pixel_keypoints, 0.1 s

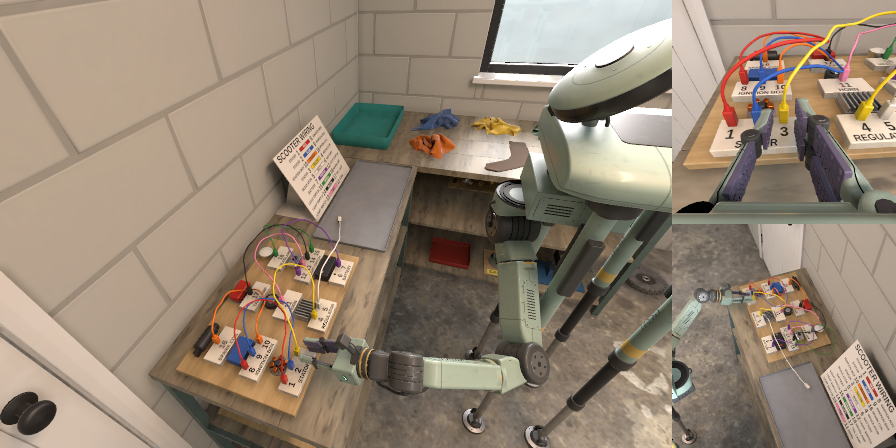R -65 313 782, -85 6 53, 39 -60 69, 24. Base. Camera 812, -5 -76 -64

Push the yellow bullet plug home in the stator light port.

R513701503467699506475679500 B500500500
